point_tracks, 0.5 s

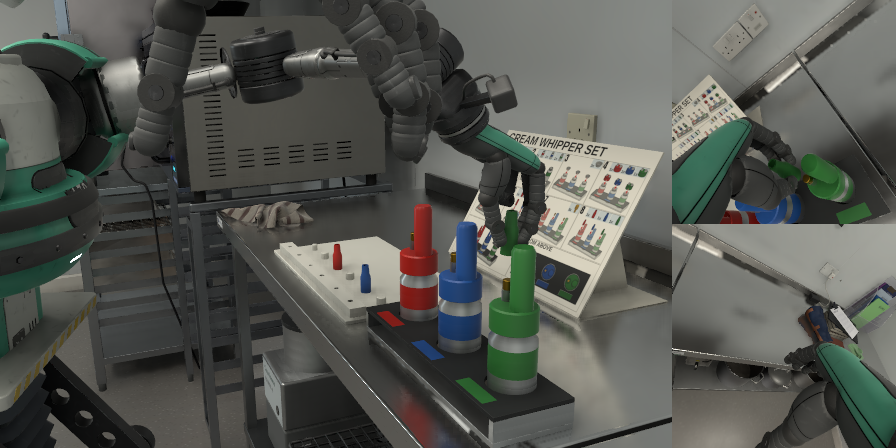R -27 -43 285, 3 97 24, 99 1 -14, 96, tips 15 -12 123, 21 106 124, 4 106 125, -13 107 122, -28 104 102. L 202 12 749, 3 97 25, -91 13 -40, 10, tips 15 -35 124, 24 -60 125, 5 -60 125, -10 -43 56, -22 -42 51. Base. Camera 426, -3 -97 -25
0: (260.0, -175.4, 0.256)
1: (150.5, 128.8, 0.293)
2: (405.9, 125.5, 0.277)
3: (0.015, -0.012, 0.123)
4: (0.021, 0.106, 0.124)
5: (0.004, 0.106, 0.125)
6: (-0.013, 0.107, 0.122)
7: (-0.028, 0.104, 0.102)
10: (512.0, 130.0, 0.719)
11: (497.5, 235.0, 0.743)
12: (518.2, 231.5, 0.755)
13: (0.015, -0.035, 0.124)
14: (0.024, -0.060, 0.125)
15: (0.005, -0.060, 0.125)
16: (-0.010, -0.043, 0.056)
17: (-0.022, -0.042, 0.051)
base: (0.000, 0.000, 0.000)

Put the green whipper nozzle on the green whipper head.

0: (259.9, -175.1, 0.256)
1: (150.4, 128.8, 0.293)
2: (405.7, 125.6, 0.278)
10: (510.9, 148.8, 0.724)
11: (500.4, 251.8, 0.751)
12: (514.0, 249.2, 0.758)
13: (0.017, -0.060, 0.113)
14: (0.021, -0.045, 0.120)
15: (0.005, -0.046, 0.118)
16: (-0.011, -0.044, 0.055)
17: (-0.021, -0.041, 0.051)
